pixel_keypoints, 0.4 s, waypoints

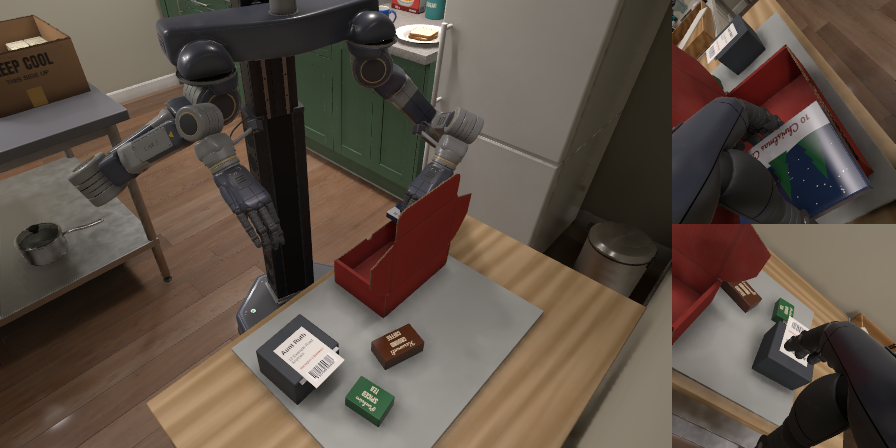R -154 9 910, 6 79 62, 70 41 -59, 96, tips 15 -12 123, 21 106 124, 4 106 125, -13 107 122, -28 104 102. L 198 -21 1094, 0 76 65, 72 -45 53, 91, tips 15 8 124, 21 -99 126, 4 -97 125, -13 -98 122, -28 -95 107. Base. Camera 1618, -1 -76 -65

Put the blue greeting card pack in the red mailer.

R414431500 L555479440564524442537554447t500481503i500509502m500507500r500503500l500500500 B500500500
